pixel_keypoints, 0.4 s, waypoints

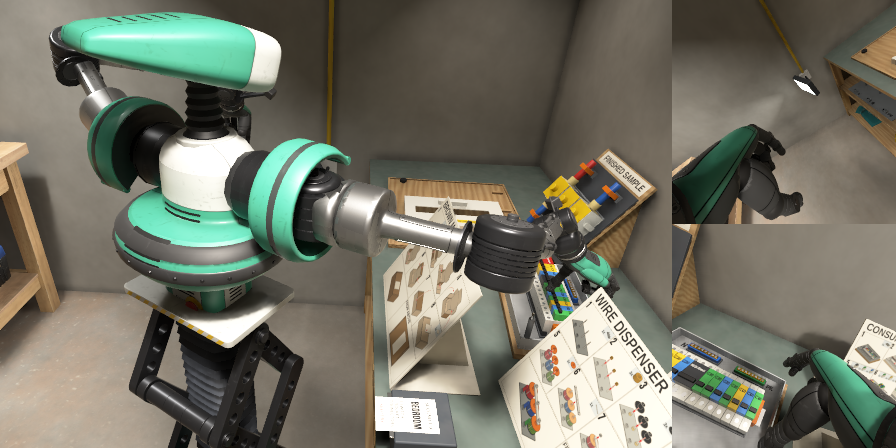R 533 145 1085, 1 73 68, 99 10 -13, 96, tips 15 -11 123, 23 104 125, 6 96 126, -10 41 66, -21 39 59. L -252 -220 1374, -1 87 49, 2 49 -87, 38, tips 15 -10 124, 16 -83 126, 7 -44 74, -10 -41 66, -21 -39 59. Base. Camera 826, 3 -87 -49

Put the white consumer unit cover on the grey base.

R757538504712591501763599505t500504501i501496501m500500499r500500500l499500500 L406317500408387497410374503t499500500i500499500m500500500r500500500l501500500 B500500500
